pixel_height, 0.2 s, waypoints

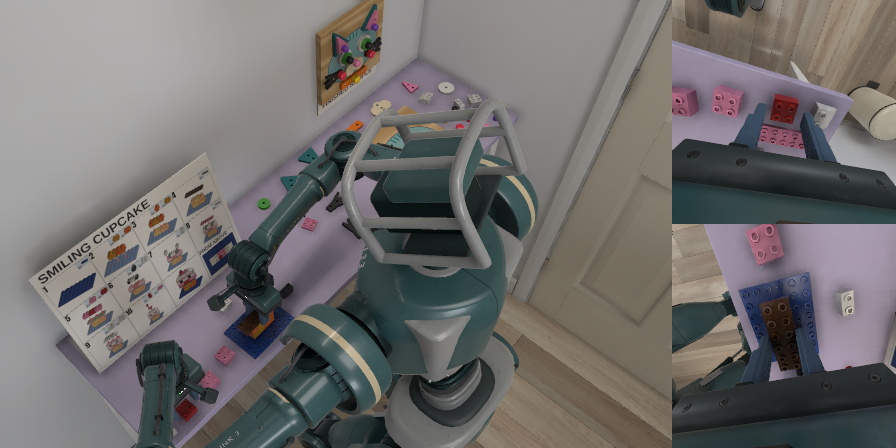R -163 1264 688, -1 100 0, -77 0 64, 31. L -298 1283 492, 0 100 -1, -62 0 -79, 44. Base. Camera 1322, 0 81 59, 100 0 0

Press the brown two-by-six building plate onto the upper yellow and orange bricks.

R256312058500500499516 L184406025500501500500 B500500500
